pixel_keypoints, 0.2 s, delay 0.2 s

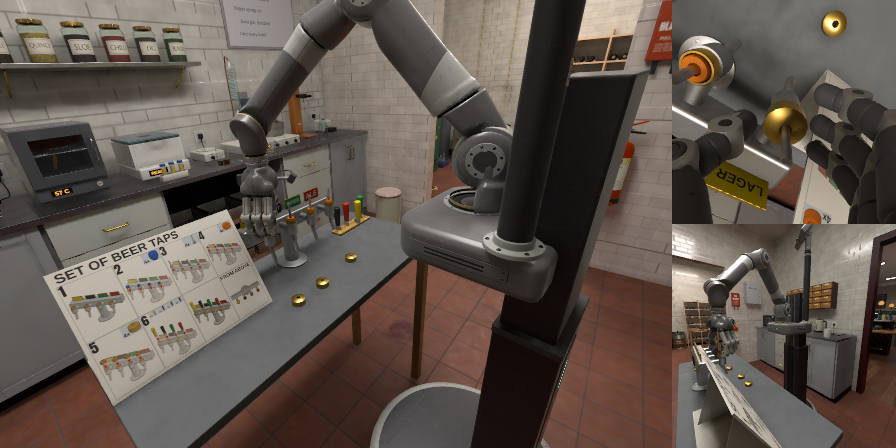R -200 1 931, 7 91 42, -15 42 -89, 49, tips 0 -37 176, 30 35 178, 0 35 178, -30 35 178. Base. Camera 1392, -6 -91 -42

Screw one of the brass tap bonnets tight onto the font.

R424442501426496492435505510t500500500i500500500m500501500r500500500 B500500500
